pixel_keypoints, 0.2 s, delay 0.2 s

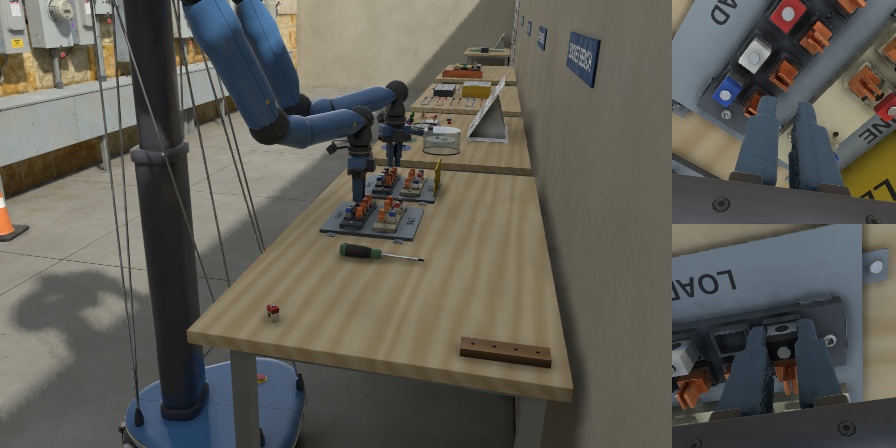R 66 -81 1708, 0 94 35, 26 -33 91, 21. L 186 -197 1895, 0 94 34, 97 -8 23, 14. Base. Camera 564, 0 -94 -34

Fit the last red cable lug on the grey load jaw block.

R522396499520460495524452503 L558352500 B500500500
